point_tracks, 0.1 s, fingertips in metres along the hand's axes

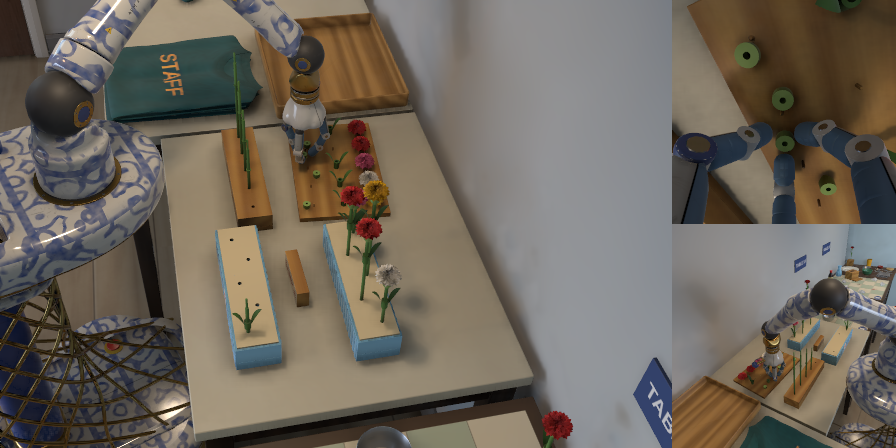R -71 -158 1811, -5 70 72, 74 51 -45, 22, tips 0 -19 146, 16 9 147, -16 10 147. Base. Camera 1225, 4 -70 -72
0: (303.5, 106.9, 1.725)
1: (295.6, 146.2, 1.820)
2: (309.4, 155.2, 1.801)
3 thumb: (0.000, -0.019, 0.146)
4 index: (0.016, 0.009, 0.147)
5 middle: (-0.016, 0.010, 0.147)
base: (0.000, 0.000, 0.000)

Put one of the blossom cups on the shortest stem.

0: (303.4, 108.2, 1.727)
1: (297.3, 148.4, 1.820)
2: (307.6, 155.2, 1.806)
3 thumb: (0.000, -0.014, 0.146)
4 index: (0.011, 0.006, 0.147)
5 middle: (-0.011, 0.007, 0.147)
